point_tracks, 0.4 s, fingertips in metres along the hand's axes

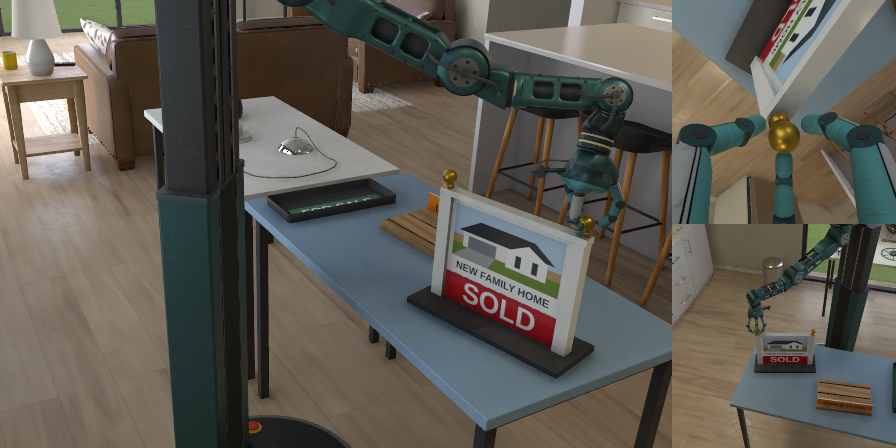R 482 -6 1429, 16 78 60, 64 -54 54, 40, tips 0 -29 152, 25 14 153, -24 14 152. Base. Camera 890, 3 -91 -41
0: (589.2, 168.1, 1.357)
1: (579.2, 228.6, 1.413)
2: (593.5, 211.6, 1.445)
3 thumb: (0.000, -0.029, 0.152)
4 index: (0.025, 0.014, 0.153)
5 middle: (-0.024, 0.014, 0.152)
base: (0.000, 0.000, 0.000)

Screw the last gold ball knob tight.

0: (607.0, 170.4, 1.351)
1: (593.5, 230.8, 1.408)
2: (579.3, 210.3, 1.451)
